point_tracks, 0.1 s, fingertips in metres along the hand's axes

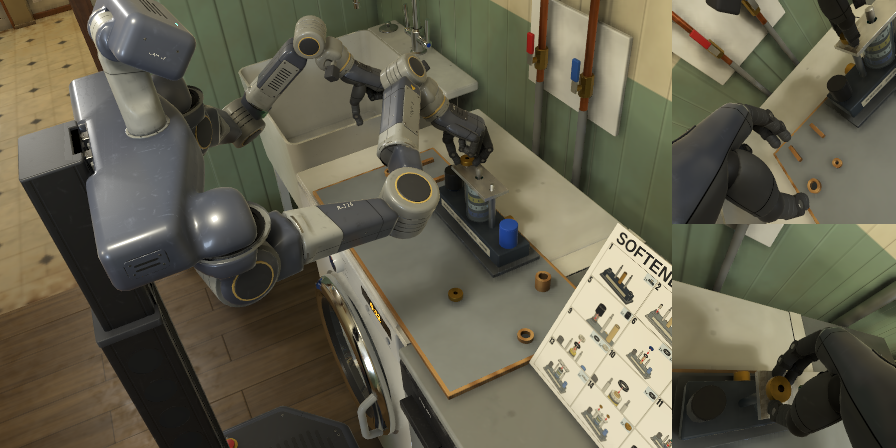R 272 -137 1369, 15 75 64, 98 -2 -21, 22, tips 13 28 124, 24 65 125, 7 65 125, -9 40 58, -21 40 53. L 91 -240 1473, 15 75 64, -98 19 0, 60, tips 15 -9 124, 24 -84 125, 7 -85 126, -10 -40 66, -21 -40 59. Base. Camera 1839, -15 -75 -64
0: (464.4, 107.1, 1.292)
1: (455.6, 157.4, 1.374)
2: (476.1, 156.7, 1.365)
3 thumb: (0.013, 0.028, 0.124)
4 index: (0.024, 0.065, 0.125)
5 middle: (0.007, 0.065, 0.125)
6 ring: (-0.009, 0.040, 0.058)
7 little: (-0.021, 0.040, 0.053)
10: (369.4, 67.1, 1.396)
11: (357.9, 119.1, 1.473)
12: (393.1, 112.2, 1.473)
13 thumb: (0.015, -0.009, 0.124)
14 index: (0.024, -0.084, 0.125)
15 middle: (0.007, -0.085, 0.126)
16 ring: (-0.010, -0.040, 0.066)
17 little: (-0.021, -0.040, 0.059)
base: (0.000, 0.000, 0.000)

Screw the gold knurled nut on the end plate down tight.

0: (464.2, 106.4, 1.292)
1: (458.9, 156.7, 1.372)
2: (472.3, 156.5, 1.366)
3 thumb: (0.017, 0.039, 0.121)
4 index: (0.023, 0.060, 0.123)
5 middle: (0.006, 0.060, 0.123)
6 ring: (-0.010, 0.041, 0.057)
7 little: (-0.021, 0.041, 0.052)
10: (369.5, 67.2, 1.396)
11: (358.0, 119.2, 1.473)
12: (393.3, 112.3, 1.473)
15 middle: (0.007, -0.084, 0.126)
16 ring: (-0.010, -0.041, 0.065)
17 little: (-0.022, -0.040, 0.059)
